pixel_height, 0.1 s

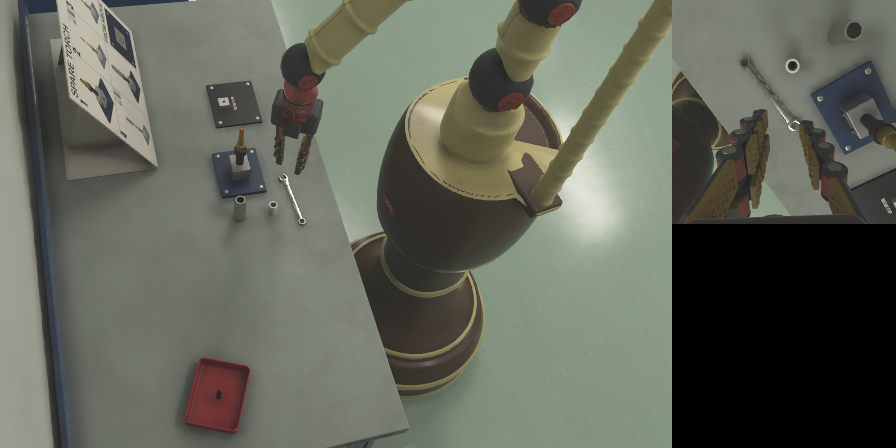R 91 1298 975, 1 100 0, -97 1 23, 30. Base. Camera 1432, 12 84 53, 99 -14 0

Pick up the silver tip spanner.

R293164117499452500500
